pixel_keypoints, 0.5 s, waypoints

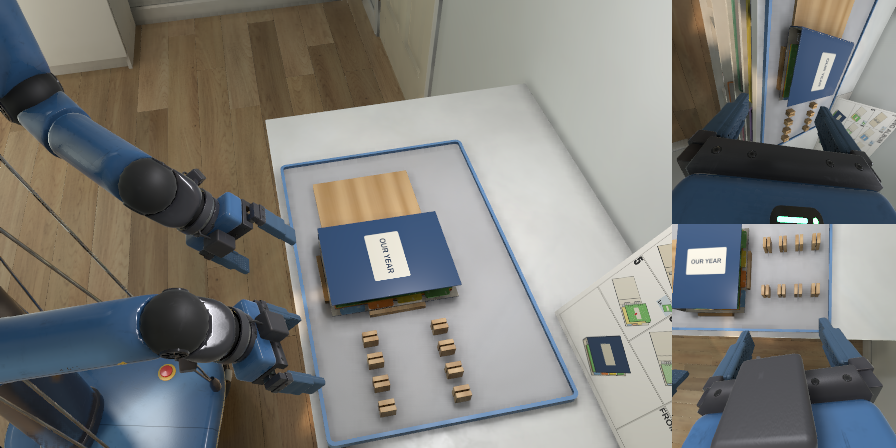R -51 182 815, 59 31 74, 35 73 -59, 94. L -115 42 922, 63 41 66, 77 -47 -43, 94. Camera 888, -3 -63 -78

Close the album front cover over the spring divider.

done
